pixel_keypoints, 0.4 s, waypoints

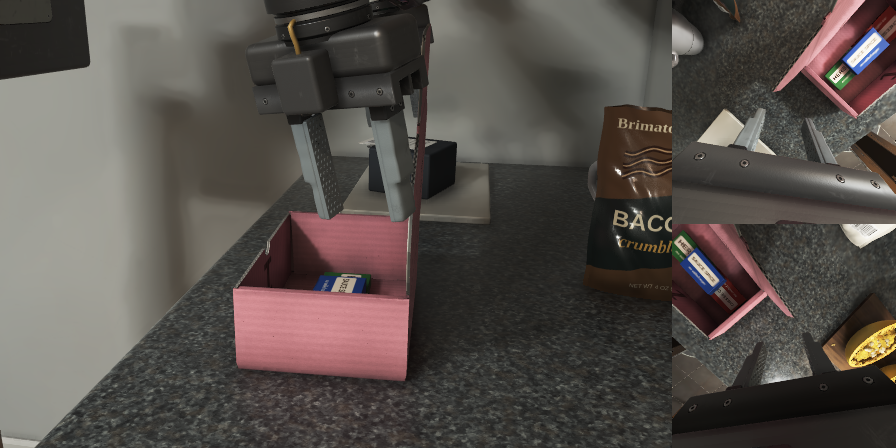R 19 -17 508, 22 91 36, 82 3 -58, 50. L 75 -138 883, 19 96 19, -93 24 -28, 51. Base. Camera 333, 0 -95 -31

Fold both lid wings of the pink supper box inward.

R490213497488464498572464499 L542185501534340501586323498 B500500500
